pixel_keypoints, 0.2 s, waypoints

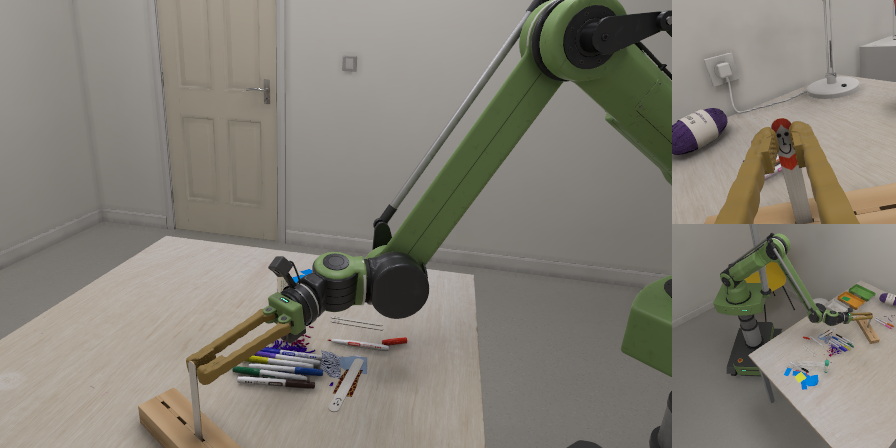R -176 190 648, -68 37 -63, -73 -26 63, 11. Camera 1278, 3 -94 -34

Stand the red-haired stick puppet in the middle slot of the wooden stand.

R436644500380725488357698511
